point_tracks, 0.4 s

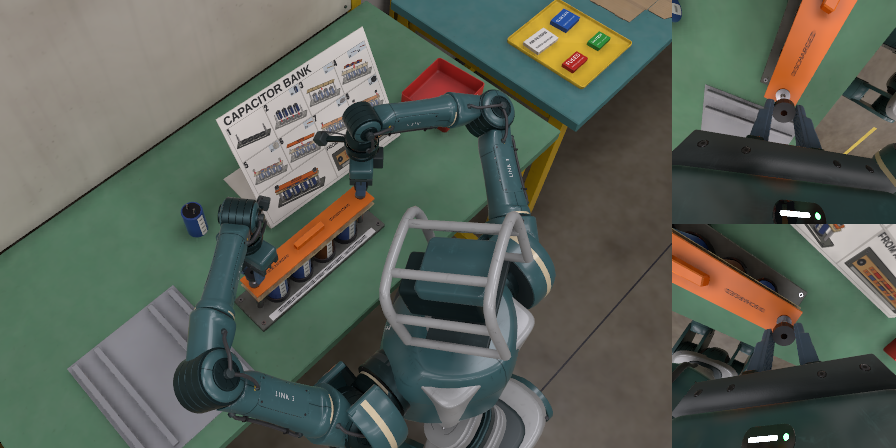R 54 -87 1497, 2 52 85, 3 -85 52, 29. L -167 97 1379, 0 53 85, 83 47 -30, 28. Base. Camera 1394, -1 -52 -85
0: (360.4, 149.0, 1.394)
1: (359.8, 192.2, 1.484)
2: (360.0, 173.7, 1.509)
10: (244.4, 240.8, 1.277)
11: (260.9, 277.5, 1.372)
12: (241.7, 265.6, 1.386)
base: (0.000, 0.000, 0.000)

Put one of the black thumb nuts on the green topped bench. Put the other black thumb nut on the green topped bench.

0: (366.4, 147.6, 1.382)
1: (365.0, 185.6, 1.479)
2: (365.9, 178.0, 1.489)
10: (247.1, 248.1, 1.268)
11: (254.3, 283.0, 1.364)
12: (253.4, 274.2, 1.375)
